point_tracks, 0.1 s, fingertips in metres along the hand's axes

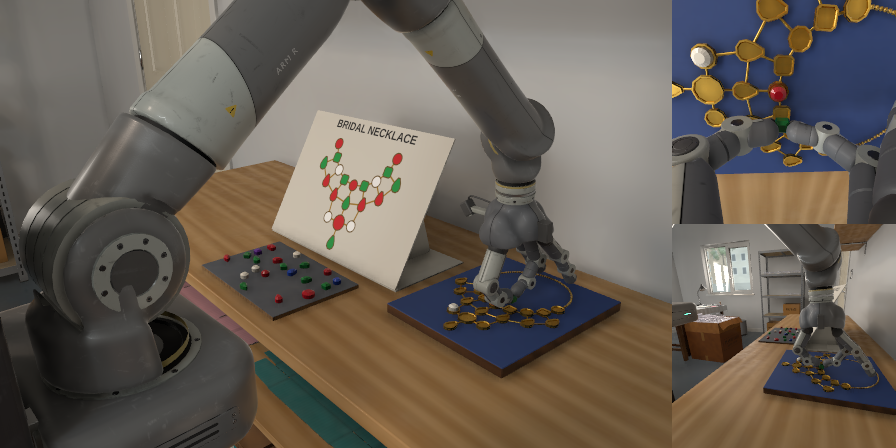R 291 120 995, 9 91 40, 80 -30 51, 7, tips 0 -17 158, 30 113 167, 0 12 160, -30 114 165. Camera 1324, -3 -93 -36
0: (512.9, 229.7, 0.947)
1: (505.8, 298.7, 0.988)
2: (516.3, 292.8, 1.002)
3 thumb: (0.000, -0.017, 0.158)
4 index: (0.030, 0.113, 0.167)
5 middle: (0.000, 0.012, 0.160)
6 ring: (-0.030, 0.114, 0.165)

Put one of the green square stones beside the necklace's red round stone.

0: (512.7, 232.7, 0.949)
1: (506.9, 300.7, 0.991)
2: (514.8, 296.3, 1.002)
3 thumb: (0.000, -0.016, 0.157)
4 index: (0.030, 0.118, 0.162)
5 middle: (0.000, 0.010, 0.159)
